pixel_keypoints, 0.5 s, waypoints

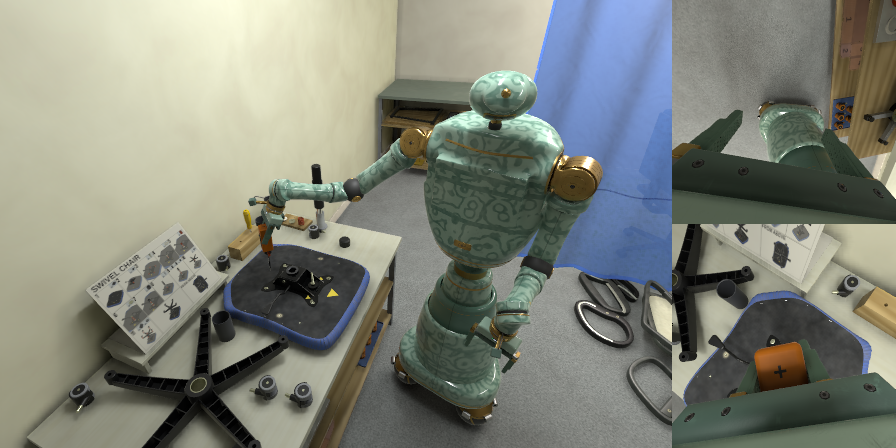R -277 52 1403, -39 84 39, -39 -53 75, 42. L 450 392 1097, -7 76 65, -72 -49 49, 110. Base. Camera 1745, -5 -82 -57

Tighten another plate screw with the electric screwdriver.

R450469536440510545440500540 L662660500 B500500500
